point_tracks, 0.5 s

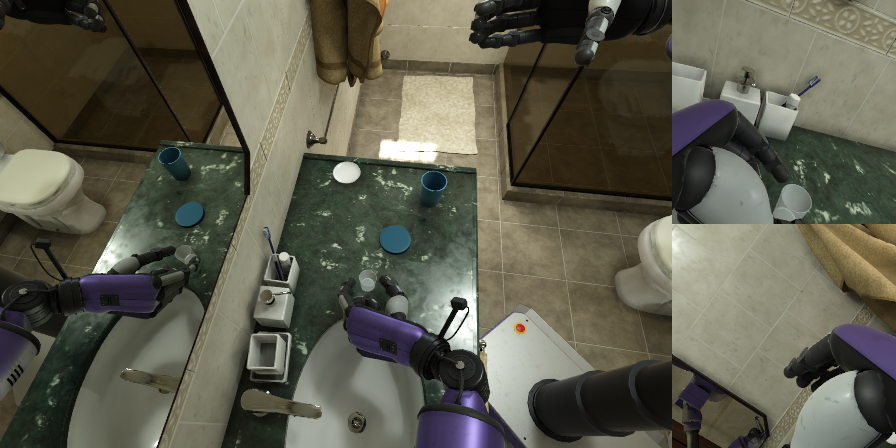R 349 -342 643, -74 61 -28, -67 -60 44, 168, tips 26 -18 216, 37 182 218, 7 183 219, -22 184 213, -49 181 180. L 85 155 938, 0 -42 91, 100 -9 -4, 34, tips 27 -42 218, 27 -128 219, 11 -76 130, -17 -70 116, -38 -68 105. Camera 950, -7 -50 -87
0: (568.2, 1.4, 0.677)
1: (581.6, 51.8, 0.602)
2: (485.9, 12.5, 0.684)
3: (0.026, -0.018, 0.216)
4: (0.037, 0.182, 0.218)
5: (0.007, 0.183, 0.219)
6: (-0.022, 0.184, 0.213)
7: (-0.049, 0.181, 0.180)
10: (372.4, 312.4, 0.829)
11: (378.3, 281.9, 0.937)
12: (357.5, 283.6, 0.939)
13: (0.027, -0.042, 0.218)
14: (0.027, -0.128, 0.219)
15: (0.011, -0.076, 0.130)
16: (-0.017, -0.070, 0.116)
17: (-0.038, -0.068, 0.105)

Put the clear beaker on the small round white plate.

0: (568.7, 1.4, 0.677)
1: (581.9, 51.9, 0.602)
2: (486.2, 12.4, 0.684)
10: (372.3, 310.1, 0.840)
11: (375.0, 280.3, 0.948)
12: (359.6, 281.7, 0.949)
13: (0.026, -0.052, 0.218)
14: (0.026, -0.121, 0.219)
16: (-0.017, -0.070, 0.115)
17: (-0.037, -0.068, 0.105)
